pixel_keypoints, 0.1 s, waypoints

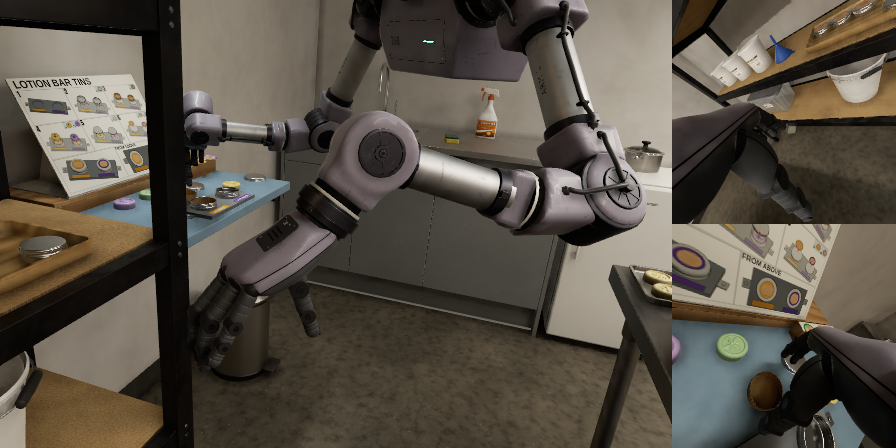R -412 -129 1368, -7 94 33, -44 -32 84, 87, tips 15 -4 124, 25 98 125, 5 98 125, -11 40 66, -27 38 59. L -80 115 520, -7 94 33, 92 -6 38, 96, tips 15 12 123, 26 -105 124, 5 -106 125, -16 -106 122, -40 -102 103. Base. Camera 424, 7 -94 -33

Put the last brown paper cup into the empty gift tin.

R348385511353455520347444502t500516500i499484500m500485500r500500500l500501499 L425502500 B500500500
